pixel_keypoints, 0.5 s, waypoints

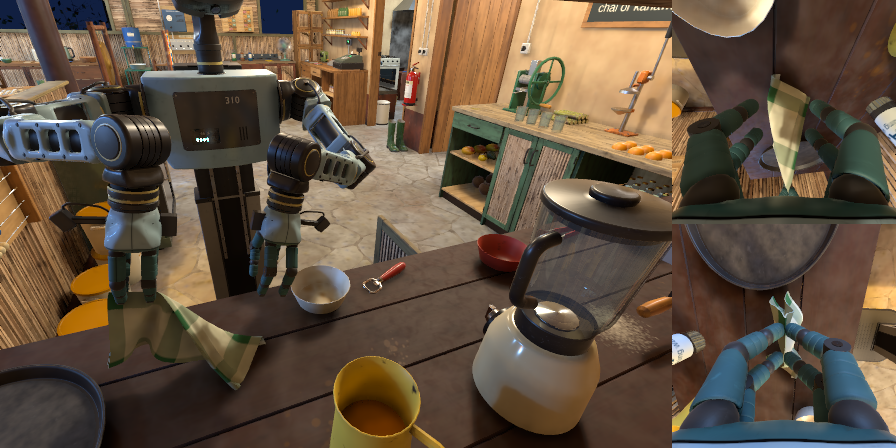R -298 100 501, -17 93 32, -41 -36 84, 0, tips 19 -6 132, 19 8 132, -19 6 132, -19 -8 132. L -121 97 602, -25 93 27, 43 35 -83, 52, tips 18 35 132, 19 -34 131, -19 -33 131, -19 33 131. Camera 1400, 2 -87 -50

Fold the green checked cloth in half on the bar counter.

R344408495316524473315514471t500533476i500456462m500457461r500544461 L467475556438570535427541517t500499500i500500499m500499500r500502500
